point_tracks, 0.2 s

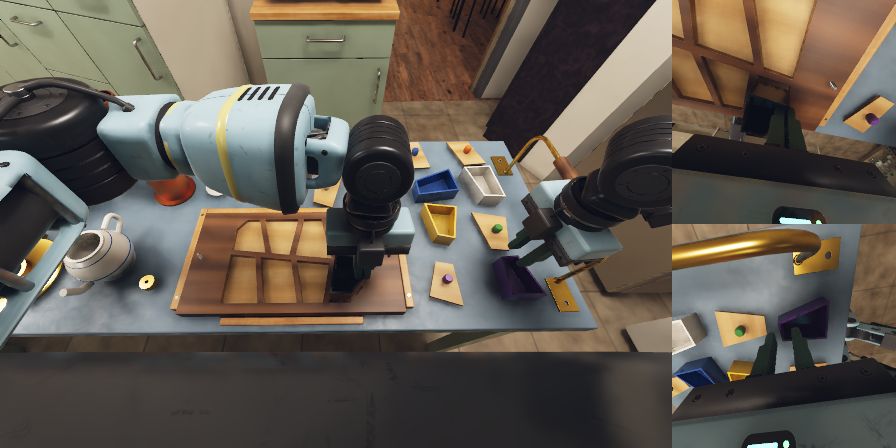R 315 48 437, -1 53 85, 10 85 -53, 22. L 43 76 420, 0 68 73, 100 -1 1, 2. Base. Head 0 58. Camera 1199, 0 -52 -85
0: (578.5, 211.0, 0.335)
1: (515.2, 240.4, 0.448)
2: (527.0, 262.7, 0.426)
10: (368.4, 218.2, 0.332)
11: (368.4, 269.3, 0.420)
12: (354.6, 269.4, 0.420)
base: (0.000, 0.000, 0.000)
head: (-0.001, 1.021)

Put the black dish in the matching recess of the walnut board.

0: (578.5, 210.9, 0.335)
1: (515.2, 240.3, 0.448)
2: (527.0, 262.7, 0.426)
10: (368.6, 221.5, 0.337)
11: (367.7, 271.3, 0.425)
12: (355.6, 271.4, 0.425)
head: (-0.002, 1.020)
